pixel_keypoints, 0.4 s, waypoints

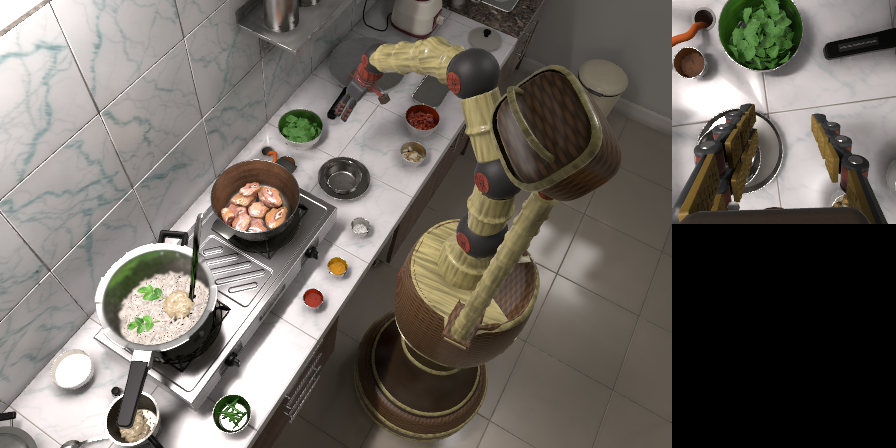R 39 -369 1834, -27 30 92, 60 -69 40, 54. Base. Camera 1618, 4 -52 -85

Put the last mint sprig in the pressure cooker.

R556276554537312553550293551 B500500500
